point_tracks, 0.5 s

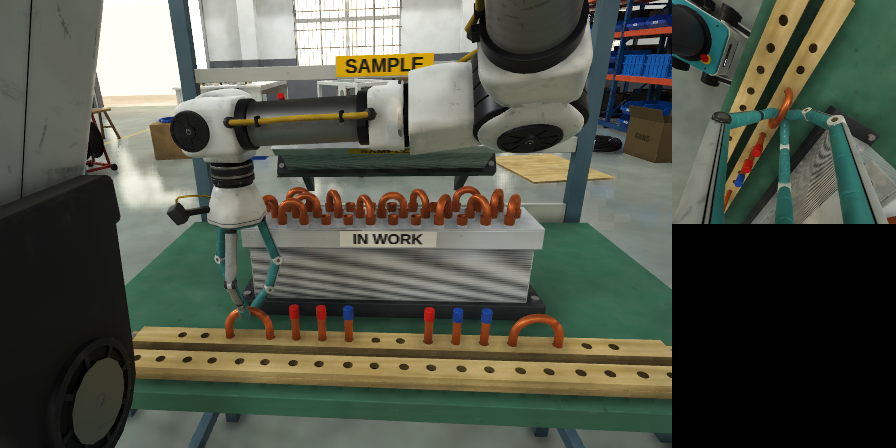R -139 131 679, 3 93 36, 10 -36 93, 10, tips 0 -17 200, 7 5 200, -7 5 200. Base. Camera 405, -3 -93 -36
0: (239.3, 235.6, 0.635)
1: (244.8, 310.6, 0.665)
2: (250.2, 300.3, 0.693)
3: (0.000, -0.017, 0.200)
4: (0.007, 0.005, 0.200)
5: (-0.007, 0.005, 0.200)
base: (0.000, 0.000, 0.000)

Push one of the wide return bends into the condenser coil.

0: (233.5, 190.8, 0.605)
1: (240.6, 269.9, 0.639)
2: (244.5, 263.9, 0.658)
3: (0.000, -0.013, 0.199)
4: (0.006, 0.002, 0.199)
5: (-0.007, 0.002, 0.199)
